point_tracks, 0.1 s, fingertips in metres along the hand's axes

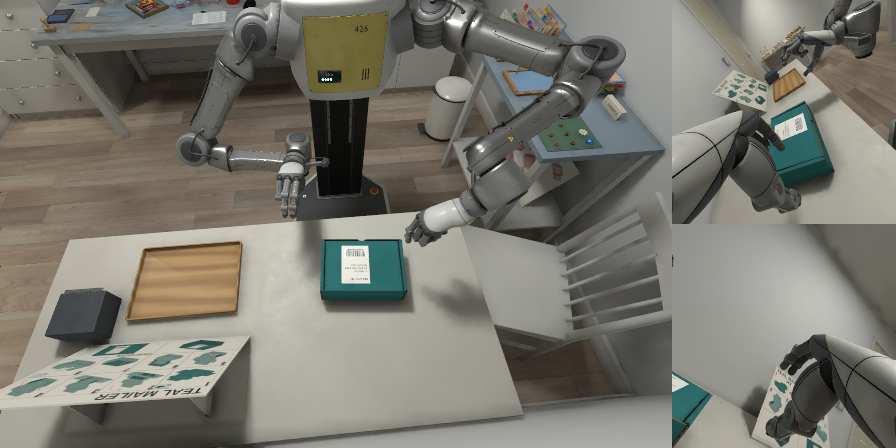R -116 -30 838, -7 100 -2, -5 -2 -100, 74, tips 11 6 134, 26 96 135, 7 96 135, -11 43 71. L 223 31 800, -5 52 85, 97 -19 17, 42, tips 12 -11 134, 16 -90 136, 7 -47 80, -11 -44 72. Base. Camera 873, -1 -52 -86
0: (294.6, 166.9, 0.840)
1: (294.6, 212.6, 0.885)
2: (287.8, 210.6, 0.791)
3 thumb: (0.011, 0.006, 0.134)
4 index: (0.026, 0.096, 0.135)
5 middle: (0.007, 0.096, 0.135)
6 ring: (-0.011, 0.043, 0.071)
10: (438.1, 208.6, 0.698)
11: (433.8, 232.7, 0.805)
12: (411.5, 237.4, 0.795)
13 thumb: (0.012, -0.011, 0.134)
14 index: (0.016, -0.090, 0.136)
15 middle: (0.007, -0.047, 0.080)
16 ring: (-0.011, -0.044, 0.072)
base: (0.000, 0.000, 0.000)

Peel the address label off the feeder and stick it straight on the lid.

0: (294.9, 166.6, 0.841)
1: (294.9, 212.3, 0.885)
2: (288.1, 210.2, 0.792)
6 ring: (-0.011, 0.044, 0.071)
10: (438.5, 208.6, 0.697)
11: (434.2, 232.7, 0.805)
12: (411.9, 237.4, 0.794)
13 thumb: (0.013, -0.010, 0.134)
